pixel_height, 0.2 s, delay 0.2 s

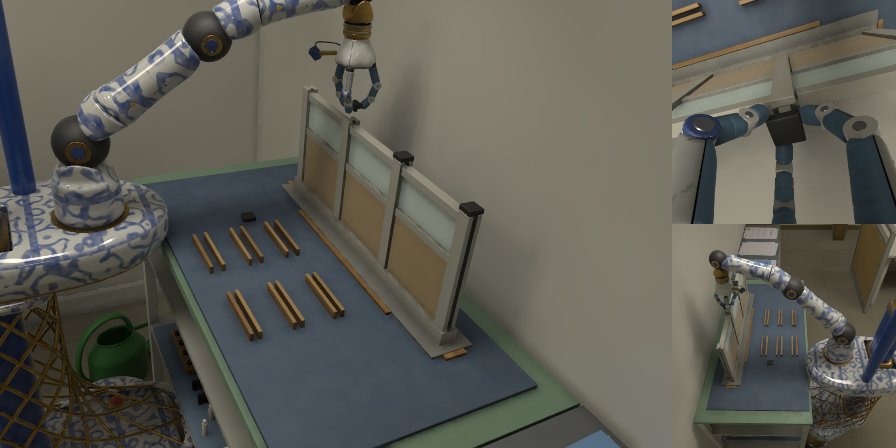R 79 469 1311, 4 100 2, 30 -3 95, 33, tips 0 -24 146, 20 13 147, -23 13 146. Base. Camera 818, 5 51 86, 100 -9 0

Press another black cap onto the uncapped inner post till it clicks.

R351106340499500502485t500508497i491493496m508495497 B500500500
